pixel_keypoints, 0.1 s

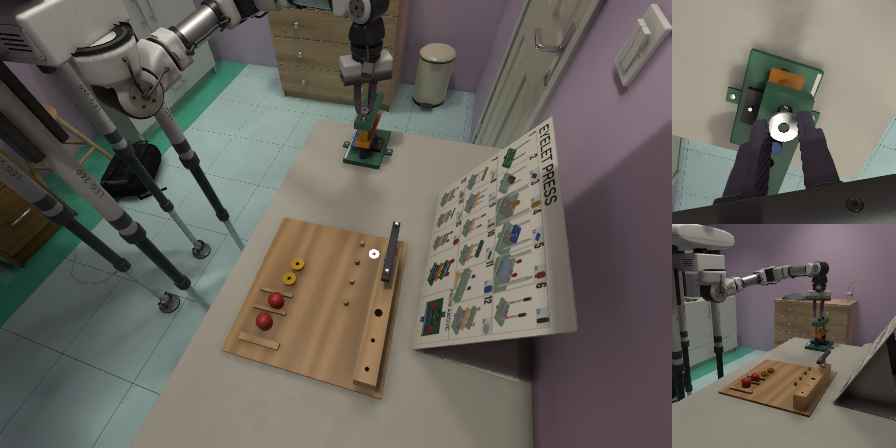R 71 -293 774, 4 60 80, -98 19 -9, 21. Base. Camera 639, -5 -59 -81

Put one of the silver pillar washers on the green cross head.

R529251501531324499523326502 B500500500
